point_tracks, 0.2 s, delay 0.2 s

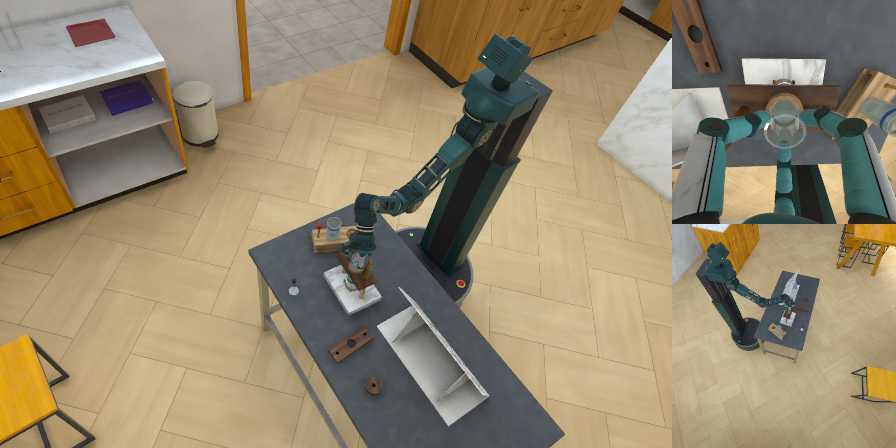R 81 128 1714, -10 60 79, 0 -79 61, 40, tips 0 -28 152, 26 15 152, -24 14 151. Base. Camera 1640, 9 -60 -79
0: (362.2, 239.2, 1.619)
1: (357.7, 265.4, 1.696)
2: (357.2, 251.4, 1.732)
3: (0.000, -0.028, 0.152)
4: (0.026, 0.015, 0.152)
5: (-0.024, 0.014, 0.151)
base: (0.000, 0.000, 0.000)

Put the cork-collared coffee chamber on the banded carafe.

0: (362.2, 239.3, 1.619)
1: (357.7, 266.3, 1.694)
2: (357.1, 250.7, 1.734)
3: (0.000, -0.032, 0.152)
4: (0.028, 0.017, 0.151)
5: (-0.028, 0.016, 0.152)
